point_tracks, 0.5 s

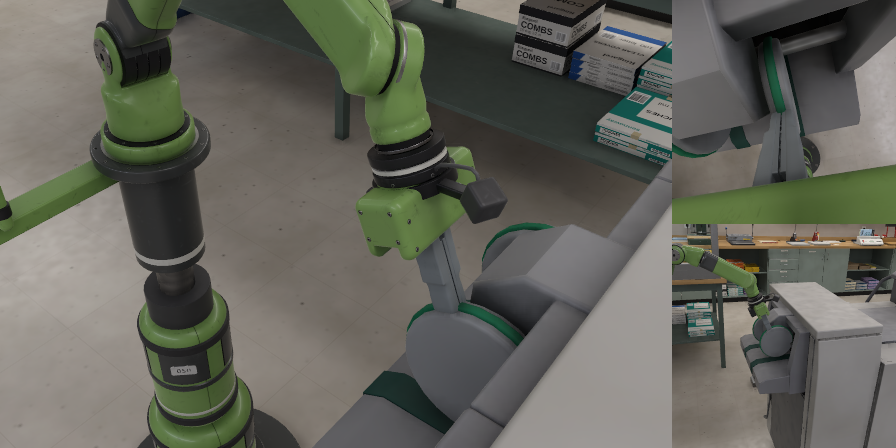R 104 79 622, 30 88 38, -63 48 -61, 0. Camera 1471, 1 -78 -62
0: (417.7, 192.1, 0.576)
1: (457.3, 305.4, 0.628)
2: (445.5, 317.9, 0.616)

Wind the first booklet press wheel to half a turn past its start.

0: (463.6, 199.9, 0.548)
1: (500.7, 317.6, 0.600)
2: (488.9, 331.2, 0.588)
